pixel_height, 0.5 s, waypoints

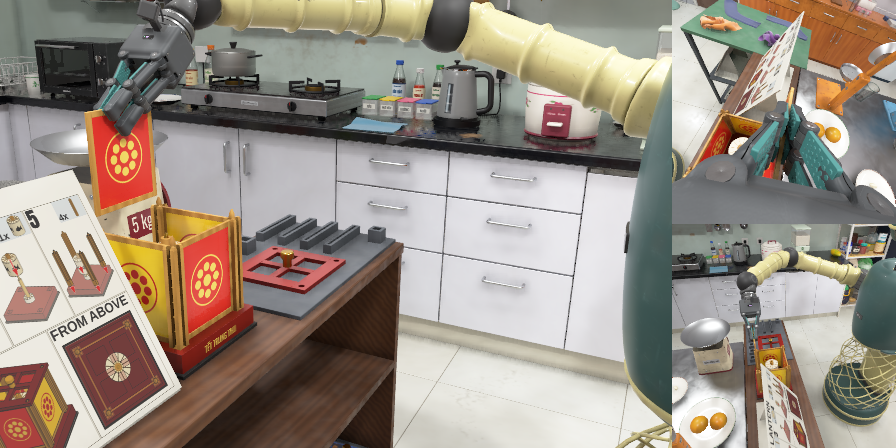R -290 150 907, -34 63 -70, -90 0 44, 3. Base. Camera 468, 0 31 95, 100 -1 0

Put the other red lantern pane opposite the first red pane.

R121178229500500500497 B500500500
